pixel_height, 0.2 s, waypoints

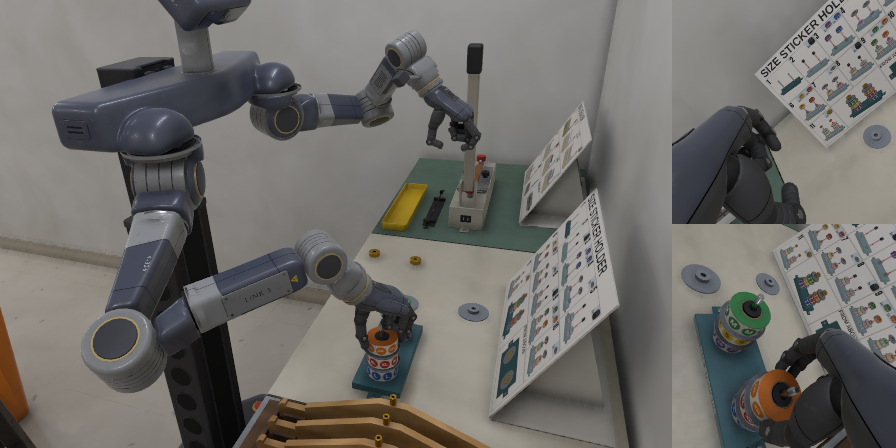R 53 602 743, 0 100 0, 91 0 41, 52, tips 15 11 125, 24 78 125, 6 79 125, -10 42 56, -22 42 51. L 233 376 1081, 0 100 0, -89 0 46, 23, tips 17 -21 107, 17 -74 108, 6 -43 74, -10 -40 66, -22 -39 59. Base. Camera 697, -2 45 89, 100 5 0

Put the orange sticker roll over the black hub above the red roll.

R382334098500500500507t500496500i500506500m500505500r500500501l500500500 L442174275500503500501i500499500m500500500r500500499l500500499 B500500500
